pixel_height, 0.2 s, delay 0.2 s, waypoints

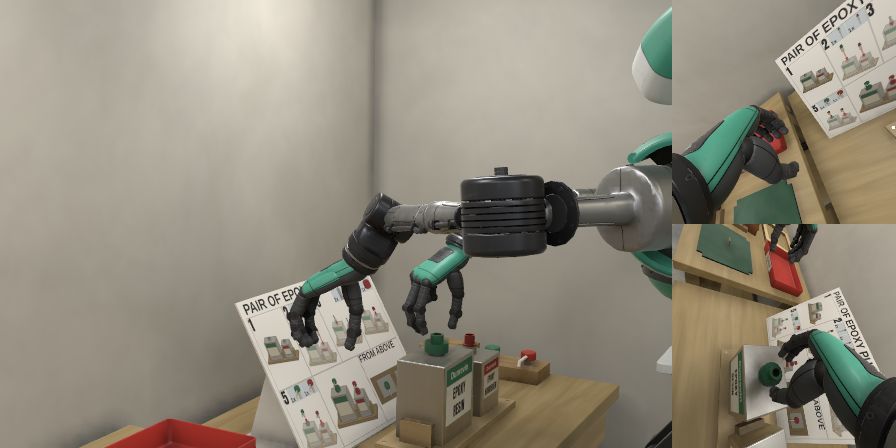R 179 465 1791, 0 100 0, -89 1 -45, 49, tips 14 15 124, 24 78 125, 7 79 126, -10 42 58, -22 41 53. L -5 428 1556, 1 100 0, 89 -1 -45, 48, tips 15 -16 124, 21 -78 125, 4 -79 125, -12 -79 122, -27 -81 109. Base. Camera 674, 0 16 99, 100 -1 0

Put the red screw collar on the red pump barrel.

R436314221500504500499t501502500i500499500m500498500r500499504l500500504 L330338246500500500499t500500500i500500500m500500500r500501500l500500500 B500500500
